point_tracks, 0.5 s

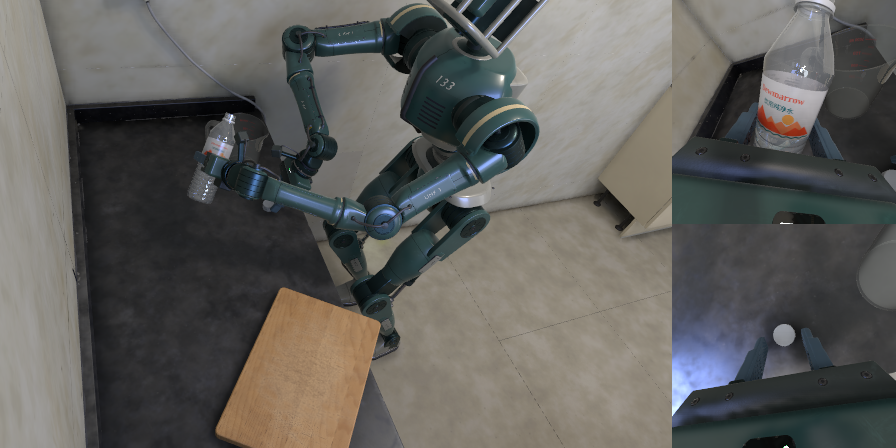R -168 -64 1345, -64 61 47, -27 -74 61, 48. L -306 -155 1235, -59 -32 74, 71 23 67, 64. Camera 999, 19 -66 -73
0: (299.6, 169.6, 1.289)
1: (274.9, 208.4, 1.324)
2: (270.1, 190.2, 1.366)
10: (232.2, 171.8, 1.146)
11: (225.4, 165.2, 1.263)
12: (195.6, 154.6, 1.207)

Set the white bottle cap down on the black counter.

0: (326.6, 160.6, 1.299)
1: (295.9, 202.7, 1.300)
2: (286.5, 169.7, 1.374)
10: (232.5, 171.5, 1.146)
11: (223.9, 164.3, 1.259)
12: (197.6, 154.9, 1.210)
